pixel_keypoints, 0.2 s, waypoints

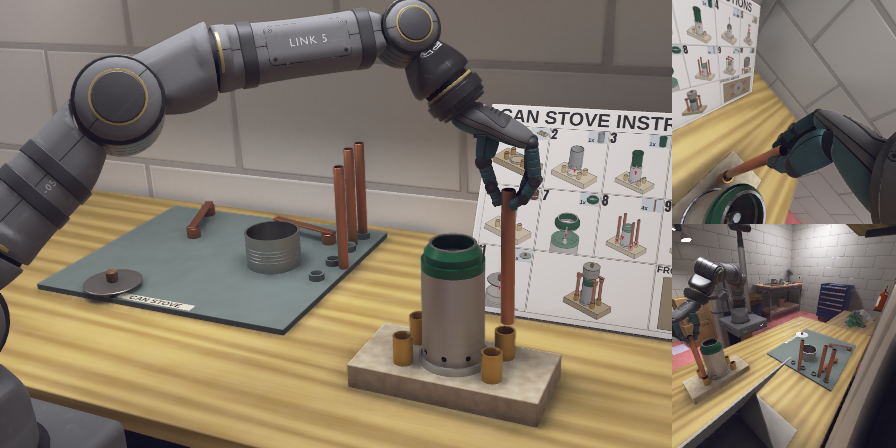R 195 -30 976, 9 93 36, 93 5 -37, 7, tips 13 27 105, 18 48 106, 3 46 105. Base. Camera 573, -5 -93 -36

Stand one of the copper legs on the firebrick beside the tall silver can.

R667309501661465500678465503t503518494i498485493m500495498
